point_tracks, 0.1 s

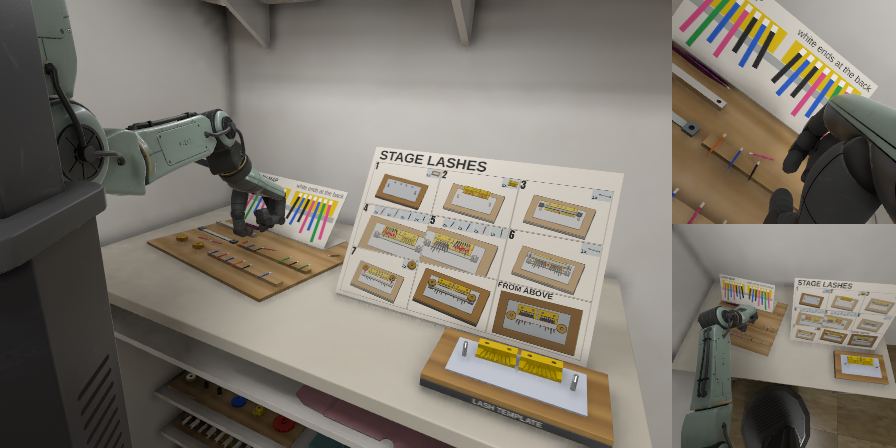R -172 23 916, -5 94 33, 62 -23 75, 9, tips 22 36 129, 23 76 131, 8 53 89, -14 48 79. Base. Camera 384, 3 -95 -32
0: (255.5, 180.0, 0.877)
1: (250.7, 235.4, 0.905)
2: (261.0, 232.1, 0.927)
3: (0.022, 0.036, 0.129)
4: (0.023, 0.076, 0.131)
5: (0.008, 0.053, 0.089)
6: (-0.014, 0.048, 0.079)
base: (0.000, 0.000, 0.000)

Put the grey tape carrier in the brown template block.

0: (241.4, 174.9, 0.919)
1: (237.2, 228.0, 0.948)
2: (247.5, 225.0, 0.970)
6: (-0.014, 0.049, 0.079)
